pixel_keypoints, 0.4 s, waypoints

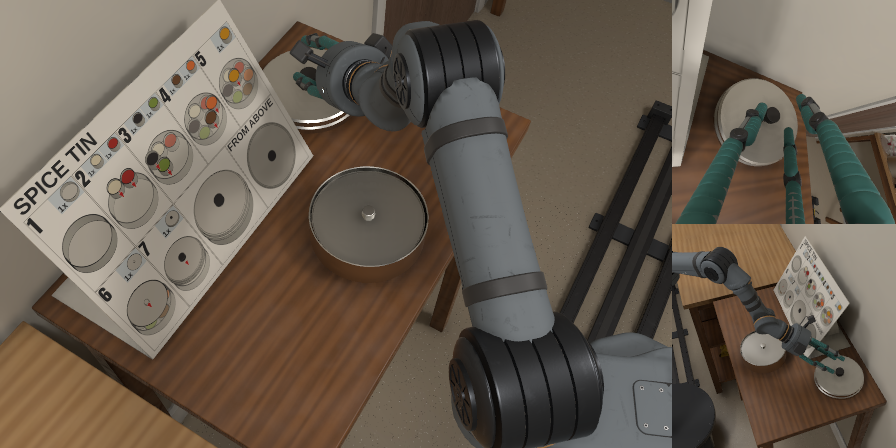R -37 -269 1135, -38 -35 86, -24 -86 -45, 54. Camera 914, 0 -53 -85

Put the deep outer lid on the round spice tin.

R498284545476297540465236541
